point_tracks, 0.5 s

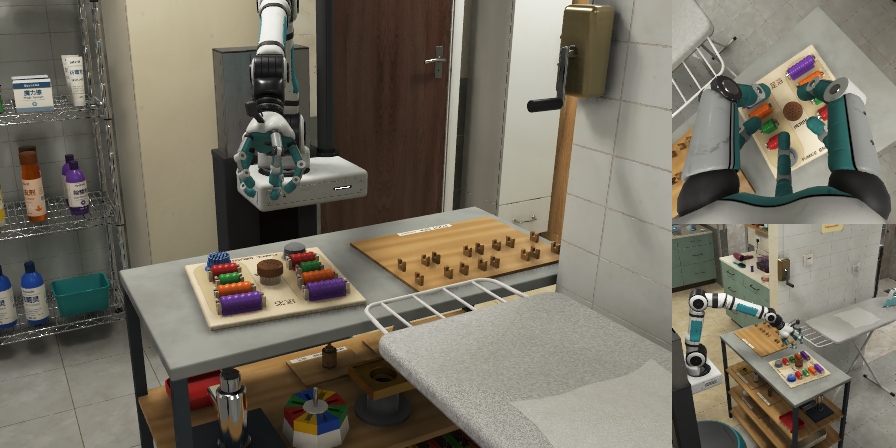R -132 -74 1345, 2 94 -33, -37 31 87, 62, tips 0 -39 146, 36 -12 146, 23 31 146, -23 31 146, -37 -12 146. Base. Camera 598, 0 -94 -34
0: (267.7, 129.2, 1.385)
1: (272.9, 177.1, 1.310)
2: (260.9, 192.3, 1.381)
3: (0.000, -0.039, 0.146)
4: (0.036, -0.012, 0.146)
5: (0.023, 0.031, 0.146)
6: (-0.023, 0.031, 0.146)
7: (-0.037, -0.012, 0.146)
base: (0.000, 0.000, 0.000)

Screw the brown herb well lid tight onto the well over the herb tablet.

0: (268.3, 126.7, 1.395)
1: (273.2, 169.5, 1.310)
2: (260.2, 188.4, 1.378)
3: (0.000, -0.038, 0.146)
4: (0.037, -0.012, 0.146)
5: (0.023, 0.032, 0.146)
6: (-0.022, 0.031, 0.146)
